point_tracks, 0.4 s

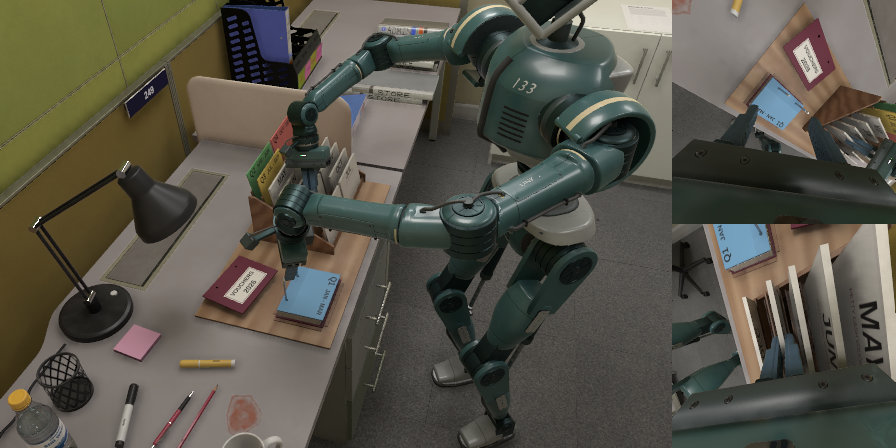R -64 -83 1460, 10 93 35, -94 -4 35, 5. L -103 72 1146, -15 50 86, -22 -86 46, 70. Base. Camera 1047, -2 -74 -67
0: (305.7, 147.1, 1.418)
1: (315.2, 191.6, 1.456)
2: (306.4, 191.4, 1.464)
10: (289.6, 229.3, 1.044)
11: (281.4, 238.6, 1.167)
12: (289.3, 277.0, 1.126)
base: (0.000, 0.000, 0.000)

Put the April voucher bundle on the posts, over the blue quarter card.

0: (310.2, 131.4, 1.374)
1: (315.8, 177.8, 1.416)
2: (308.4, 177.3, 1.422)
10: (289.7, 229.3, 1.043)
11: (281.4, 238.6, 1.167)
12: (289.4, 277.1, 1.125)
